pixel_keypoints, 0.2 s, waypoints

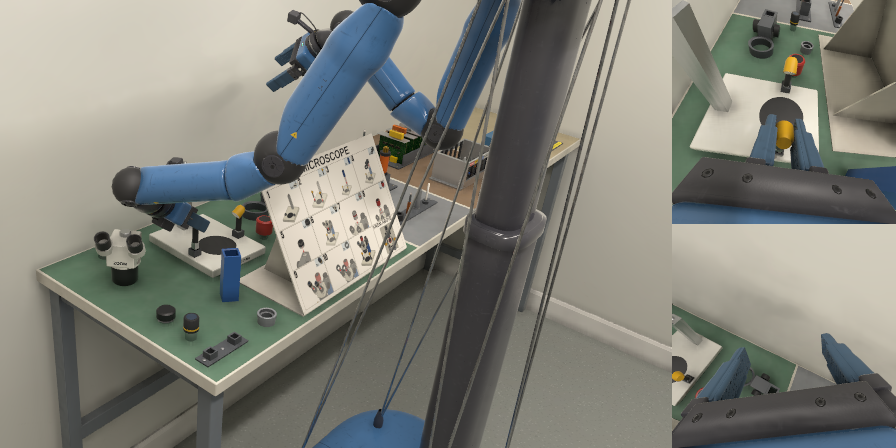R -144 -375 1763, -76 34 56, 14 -74 65, 94. L -306 -3 1585, 42 31 85, 78 37 -51, 22. Base. Camera 857, 11 -88 -46

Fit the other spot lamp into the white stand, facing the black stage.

R477238500 L329472502366501505360497498 B500500500
